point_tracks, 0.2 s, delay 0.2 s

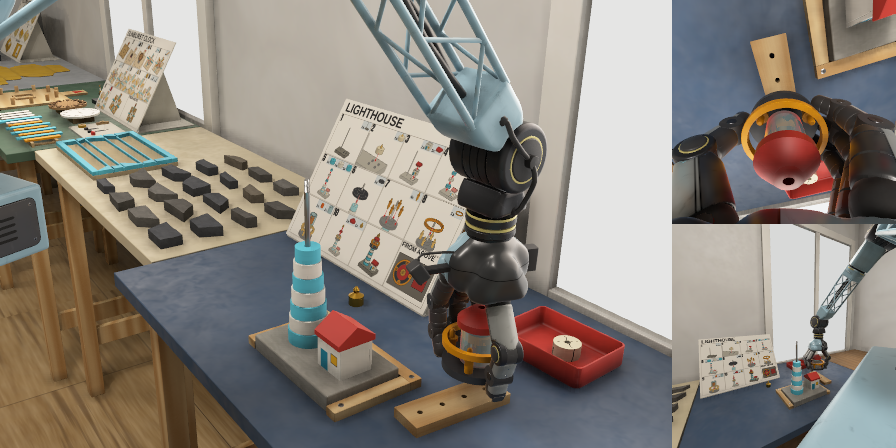R 181 171 941, -1 92 40, -25 -39 89, 86, tips 0 -56 176, 30 44 178, 0 54 178, -30 46 178. Camera 576, 0 -93 -37
0: (484.2, 273.2, 0.893)
1: (494.2, 380.3, 0.894)
2: (459.4, 334.6, 0.988)
3: (0.000, -0.056, 0.176)
4: (0.030, 0.044, 0.178)
5: (0.000, 0.054, 0.178)
6: (-0.030, 0.046, 0.178)

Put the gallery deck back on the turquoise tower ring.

0: (487.9, 234.5, 0.875)
1: (495.2, 340.5, 0.883)
2: (464.4, 303.5, 0.963)
3: (0.000, -0.040, 0.175)
4: (0.030, 0.038, 0.178)
5: (0.000, 0.039, 0.177)
6: (-0.030, 0.039, 0.178)
